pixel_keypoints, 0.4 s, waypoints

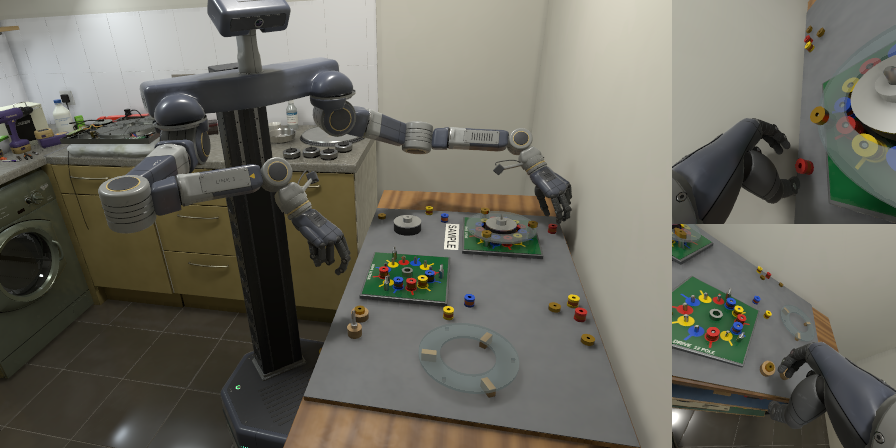R -16 93 1079, 6 89 45, 85 19 -49, 44, tips 15 17 124, 24 76 126, 7 76 125, -10 40 66, -21 39 59. L 633 -26 1369, 36 85 40, -27 -31 91, 43, tips 16 -18 124, 24 -75 125, 7 -75 125, -10 -40 66, -21 -39 60. Base. Camera 707, -6 -89 -45

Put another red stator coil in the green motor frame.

R517491497505561487535567494t500500500i500500500m500500500r500500499l500500500 L706446510709496503718503517t500487499i499511500m499511499r500500499l500500499 B500500500
